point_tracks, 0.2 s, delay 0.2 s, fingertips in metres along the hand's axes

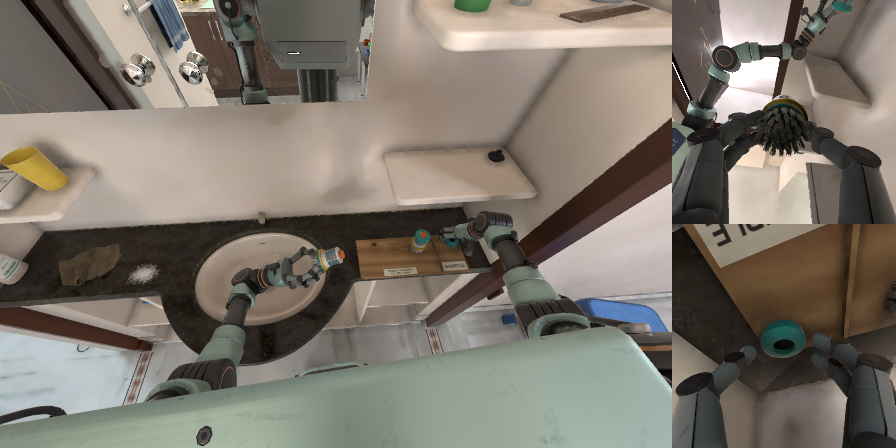R 451 53 900, 1 23 97, -98 -18 5, 62, tips 0 -40 146, 12 39 146, -12 39 147. L -53 104 654, 92 -32 -24, -6 -70 71, 39, tips 0 28 145, 12 -28 146, -12 -28 146. Base. Camera 1604, 0 -58 -82
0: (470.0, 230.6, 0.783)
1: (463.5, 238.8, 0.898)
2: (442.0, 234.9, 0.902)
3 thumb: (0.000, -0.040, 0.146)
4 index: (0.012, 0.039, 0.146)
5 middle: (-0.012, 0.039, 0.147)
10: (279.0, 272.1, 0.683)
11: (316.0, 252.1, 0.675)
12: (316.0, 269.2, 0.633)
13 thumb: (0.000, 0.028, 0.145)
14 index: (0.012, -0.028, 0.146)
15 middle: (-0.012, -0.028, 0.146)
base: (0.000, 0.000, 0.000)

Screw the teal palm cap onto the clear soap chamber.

0: (468.5, 230.5, 0.791)
1: (462.3, 238.6, 0.906)
2: (440.9, 234.7, 0.910)
3 thumb: (0.000, -0.041, 0.146)
10: (279.0, 272.2, 0.682)
11: (316.0, 254.3, 0.669)
12: (316.0, 267.0, 0.638)
13 thumb: (0.000, 0.003, 0.136)
14 index: (0.012, -0.009, 0.140)
15 middle: (-0.012, -0.009, 0.141)
